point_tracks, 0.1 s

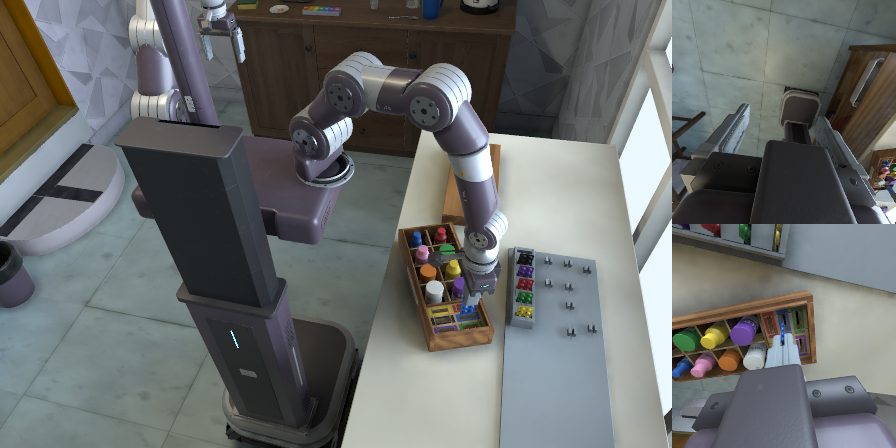R 296 162 1109, 6 69 72, 12 71 -69, 4. L -329 -499 1499, 7 69 72, 96 14 -23, 94. Base. Camera 1045, -7 -69 -72
0: (477.2, 262.3, 1.023)
1: (467.9, 292.5, 1.117)
2: (471.1, 301.3, 1.101)
10: (214.4, 14.9, 1.413)
11: (241.7, 56.2, 1.486)
12: (206.7, 53.7, 1.512)
base: (0.000, 0.000, 0.000)

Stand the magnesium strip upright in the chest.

0: (478.5, 263.0, 1.024)
1: (469.1, 292.9, 1.119)
2: (472.7, 302.6, 1.101)
10: (214.5, 14.9, 1.413)
11: (241.8, 56.2, 1.485)
12: (206.7, 53.6, 1.512)
